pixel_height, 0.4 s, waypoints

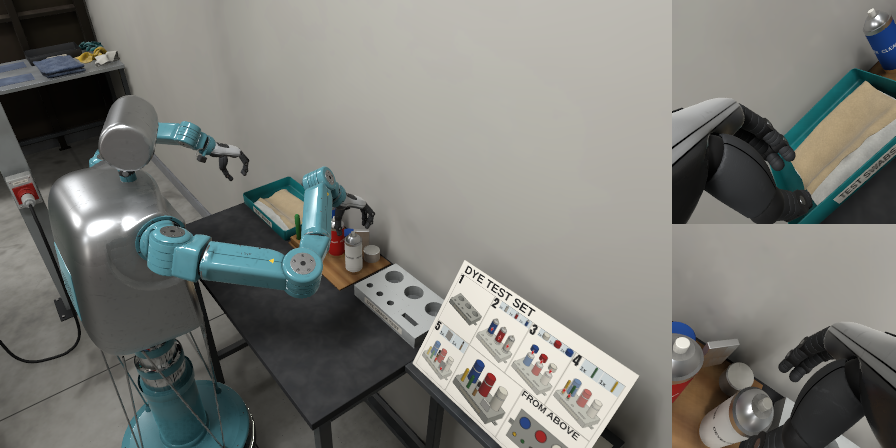R 11 868 1221, 0 100 0, 88 0 48, 71, tips 15 4 124, 21 90 126, 4 90 125. L -376 846 1526, 12 99 7, -85 14 -52, 33, tips 15 -23 124, 21 -71 125, 4 -71 125. Base. Camera 1038, -2 57 82, 100 4 0

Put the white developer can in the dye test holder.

R351243105499500500499t500500500i500500500m500500500 L236174191500500500501t500500500i500500500m500500500 B500500500
